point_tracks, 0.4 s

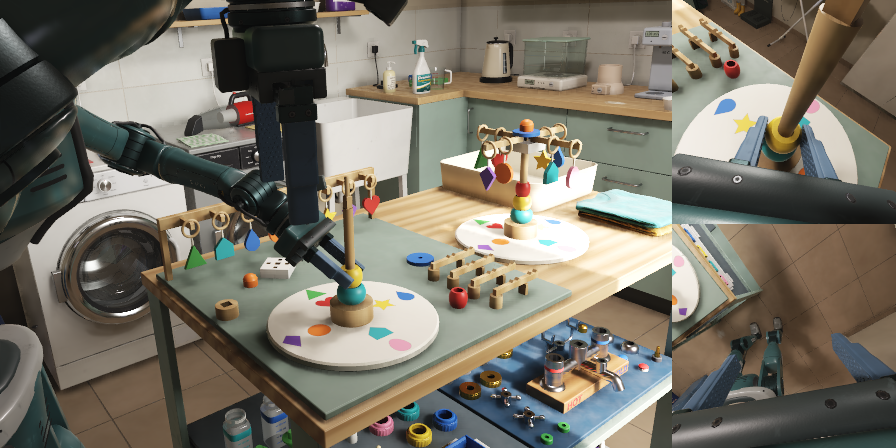R -40 -31 488, 5 94 34, 28 31 -91, 110. L 23 81 1001, 76 64 -10, -39 34 -86, 39. Base. Camera 1372, -5 -94 -34
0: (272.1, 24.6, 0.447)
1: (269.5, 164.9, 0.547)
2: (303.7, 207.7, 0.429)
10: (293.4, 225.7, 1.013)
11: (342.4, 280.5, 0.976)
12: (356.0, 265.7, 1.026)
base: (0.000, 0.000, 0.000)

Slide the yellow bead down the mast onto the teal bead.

0: (272.8, 24.8, 0.448)
1: (270.0, 164.9, 0.548)
2: (304.3, 207.7, 0.430)
10: (293.7, 225.4, 1.014)
11: (340.9, 282.0, 0.970)
12: (357.5, 264.3, 1.032)
